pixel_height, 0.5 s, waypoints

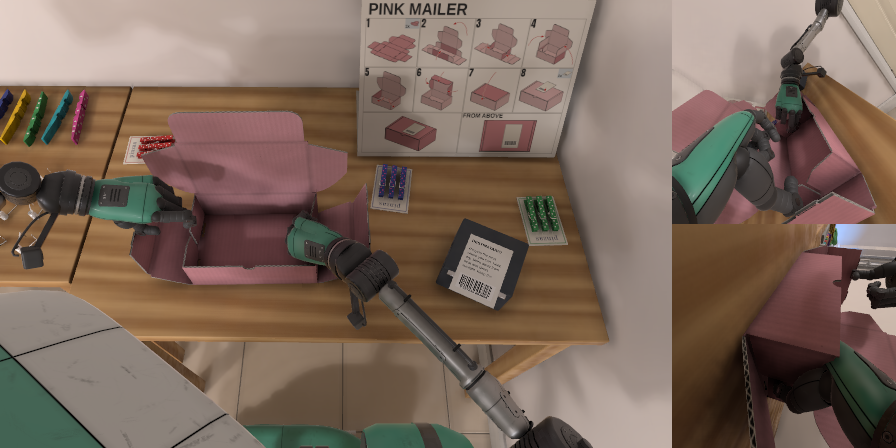R -49 755 415, 2 59 81, -100 0 3, 0, tips 15 39 123, 20 52 125, 8 51 125, -10 43 56, -22 42 51. L -267 661 361, 37 92 14, -93 37 4, 33, tips 17 -13 108, 16 -79 108, 6 -43 75, -10 -40 67, -21 -39 60. Base. Camera 781, 0 87 49, 100 0 0

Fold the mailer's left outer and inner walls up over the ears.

R312228016504500499500t504528486i500484493m496486491r500500500l501499501 L108202154498500503498t499498499i500500500m500500500r500499500l500500499 B500500500
